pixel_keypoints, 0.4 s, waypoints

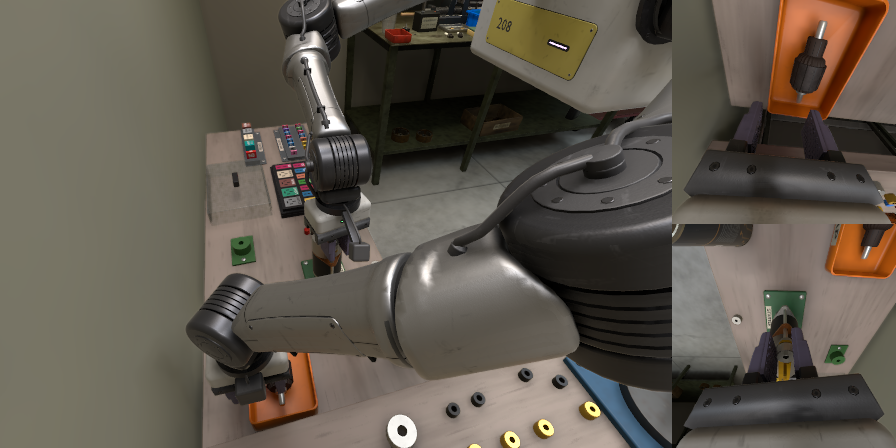R 0 40 574, -3 73 69, -89 30 -35, 21. L -112 227 467, -2 73 69, 97 -14 18, 50. Base. Camera 591, 3 -73 -69

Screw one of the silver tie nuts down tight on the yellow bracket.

R494452499498535481488529518 L407675499446725500396742499 B500500500
